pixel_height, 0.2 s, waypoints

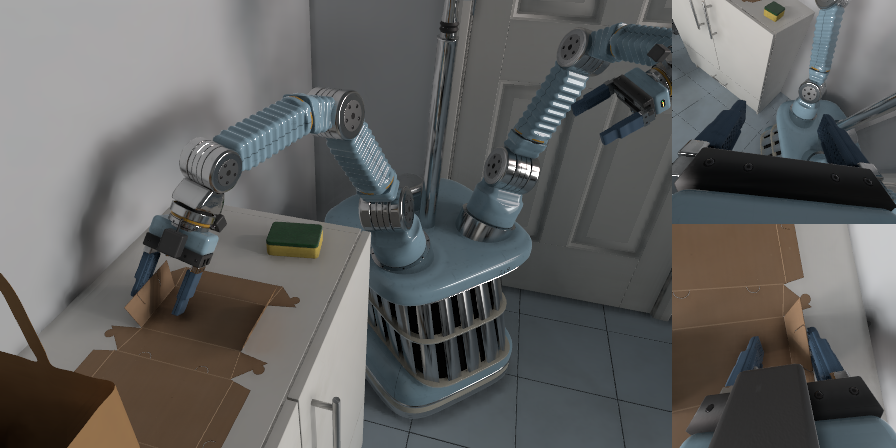R -280 565 598, -39 79 -47, -92 -28 28, 60. L 497 428 941, -84 54 -9, -19 -13 97, 94. Camera 593, 0 58 81, 100 1 0

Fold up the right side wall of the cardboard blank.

R163301019505499510498 L592121165
